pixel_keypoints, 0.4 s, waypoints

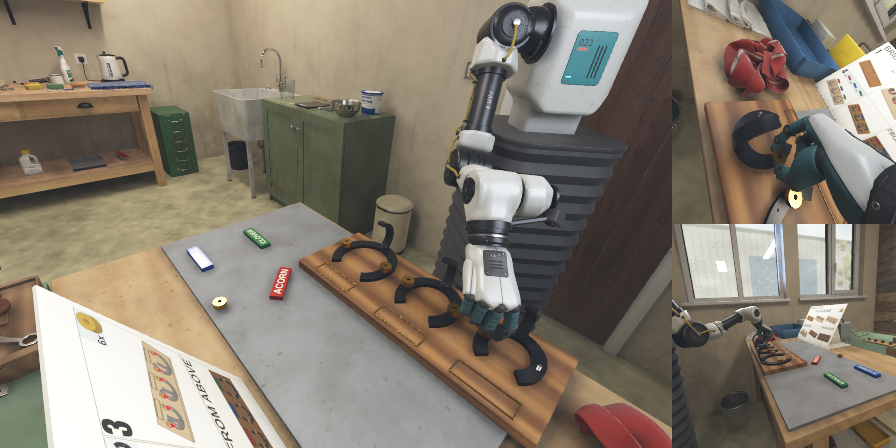R 243 171 521, -4 87 50, -11 49 -86, 5, tips 11 30 123, 30 56 124, 7 44 65, -10 41 57, -21 40 52. Base. Camera 447, 5 -87 -50

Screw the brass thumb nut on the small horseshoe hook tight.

R671567498648648494649662502t515525490i489480490m500501499r499501498l500500499 B500500501
